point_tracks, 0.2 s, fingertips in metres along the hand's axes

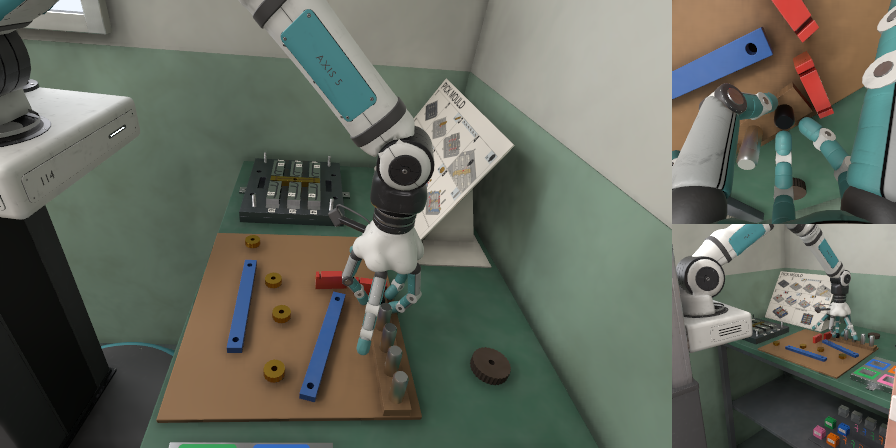R 71 121 652, -7 82 56, 100 5 5, 32, tips 0 -24 146, 110 -36 132, 14 19 147, -15 19 146, -113 -37 129. Base. Camera 502, 8 -82 -56
0: (389.2, 238.4, 0.585)
1: (362.7, 296.1, 0.651)
2: (393.9, 297.3, 0.654)
3 thumb: (0.000, -0.024, 0.146)
4 index: (0.110, -0.036, 0.132)
5 middle: (0.014, 0.019, 0.147)
6 ring: (-0.015, 0.019, 0.146)
7 little: (-0.113, -0.037, 0.129)
base: (0.000, 0.000, 0.000)

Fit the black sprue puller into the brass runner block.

0: (389.1, 239.6, 0.586)
1: (362.2, 297.1, 0.652)
2: (394.5, 298.4, 0.655)
3 thumb: (0.000, -0.024, 0.147)
4 index: (0.114, -0.037, 0.128)
5 middle: (0.014, 0.020, 0.147)
6 ring: (-0.015, 0.020, 0.146)
7 little: (-0.112, -0.036, 0.129)
